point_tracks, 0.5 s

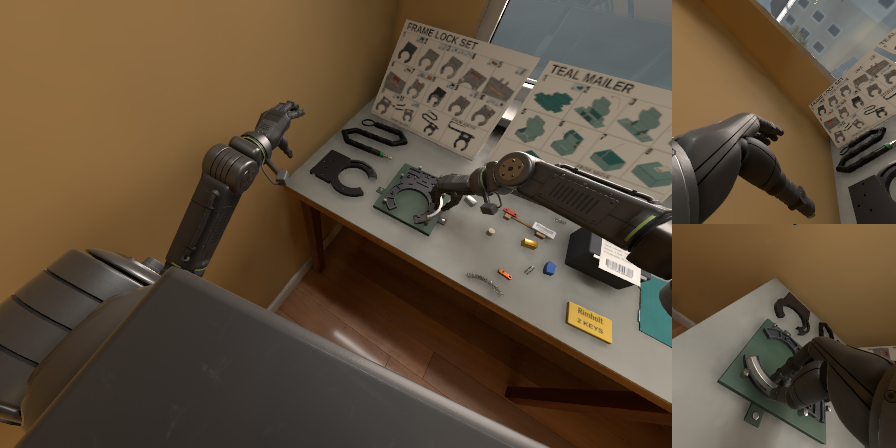R 275 -49 650, 0 54 84, -77 -54 35, 5, tips 12 28 105, 21 43 106, 6 46 105, -8 35 47, -18 35 42. L -96 -210 569, 28 -16 95, -28 93 24, 81, tips 13 10 103, 18 -89 104, 3 -90 105, -11 -90 102, -24 -88 86. Base. Camera 1364, 0 -54 -84
0: (457.6, 172.2, 0.549)
1: (443.0, 206.9, 0.645)
2: (434.5, 202.2, 0.654)
3: (0.012, 0.028, 0.105)
4: (0.021, 0.043, 0.106)
5: (0.006, 0.046, 0.105)
6: (-0.008, 0.035, 0.047)
7: (-0.018, 0.035, 0.042)
10: (265.3, 120.4, 0.456)
11: (288.7, 154.1, 0.581)
12: (299.1, 110.0, 0.557)
13: (0.013, 0.010, 0.103)
14: (0.018, -0.089, 0.104)
15: (0.003, -0.090, 0.105)
16: (-0.011, -0.090, 0.102)
17: (-0.024, -0.088, 0.086)
base: (0.000, 0.000, 0.000)

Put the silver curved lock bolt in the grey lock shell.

0: (448.7, 171.2, 0.564)
1: (434.9, 204.6, 0.662)
2: (428.2, 200.9, 0.669)
3: (0.016, 0.047, 0.098)
4: (0.018, 0.036, 0.103)
5: (0.005, 0.041, 0.102)
6: (-0.008, 0.036, 0.047)
10: (265.2, 120.4, 0.456)
11: (288.7, 154.1, 0.581)
12: (299.1, 110.0, 0.557)
